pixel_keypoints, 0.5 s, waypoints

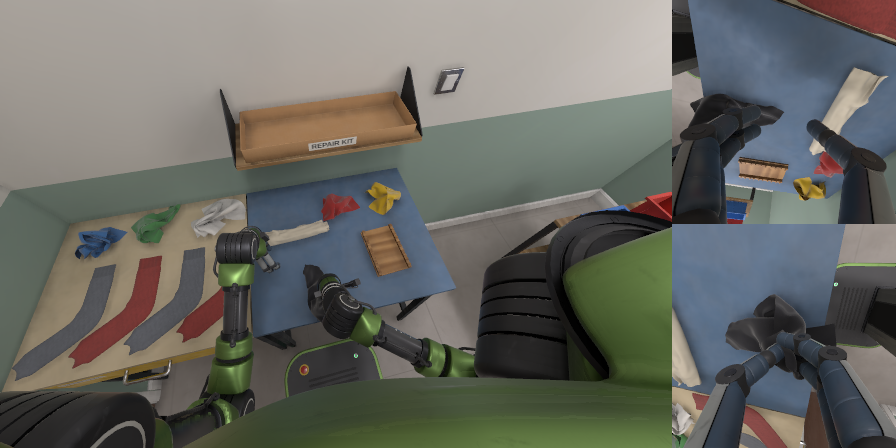R -20 222 778, -4 35 94, 36 88 -31, 0, tips 0 -4 145, 12 1 146, -12 2 147. L -210 105 781, 19 46 87, -39 -77 50, 50, tips 0 34 146, 12 -33 147, -12 -33 147. Base. Camera 1669, 0 -53 -85

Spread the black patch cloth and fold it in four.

R496606518494607514496616514t500527483i500479488m500476486 L421523511435535506439558511t500500500i500500500m500500500 B500500500
